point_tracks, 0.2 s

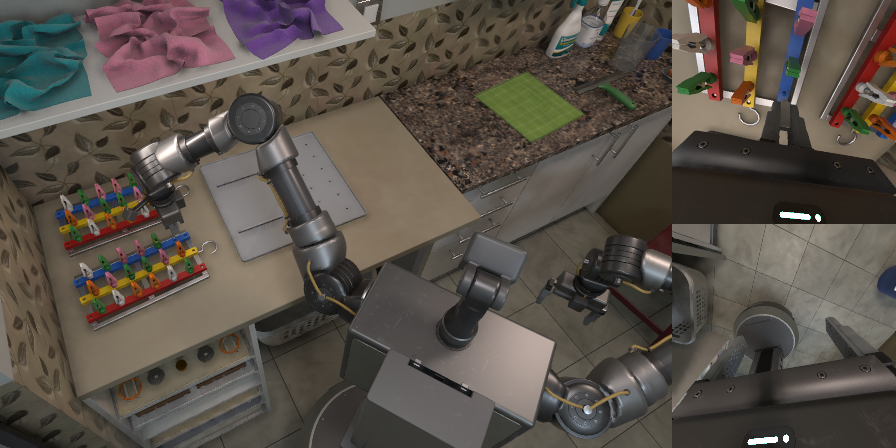R 578 217 1231, -6 58 81, 88 41 -23, 110. L -419 9 1251, -5 58 81, -52 -71 47, 11. Base. Camera 1977, 6 -58 -81
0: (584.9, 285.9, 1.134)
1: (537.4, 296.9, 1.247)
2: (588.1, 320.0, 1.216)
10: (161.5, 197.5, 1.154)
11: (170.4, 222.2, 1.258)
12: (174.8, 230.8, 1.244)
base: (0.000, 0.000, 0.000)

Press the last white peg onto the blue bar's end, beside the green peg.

0: (584.9, 285.7, 1.135)
1: (537.5, 296.7, 1.247)
2: (588.2, 319.8, 1.217)
10: (159.0, 201.2, 1.156)
11: (168.7, 227.1, 1.258)
12: (171.5, 232.7, 1.248)
